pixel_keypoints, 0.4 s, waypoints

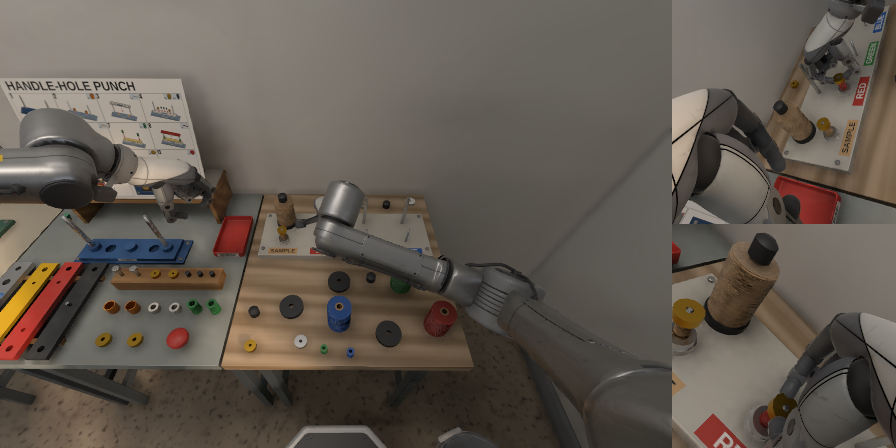R -32 20 771, -1 67 74, -24 -72 65, 8, tips 17 33 122, 18 66 123, 7 48 68, -11 47 60. L -299 -25 592, 0 67 74, -71 53 -47, 12, tips 16 -31 122, 18 -71 123, 7 -47 80, -11 -43 71. Base. Head 0 48. Camera 648, 0 -67 -75

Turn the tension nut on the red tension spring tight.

R486462499489517496486502503t500497499i501503500m500500500r500500500 L333411500349488497366474502t500500500i500500500m499500500r500500499 B500500500
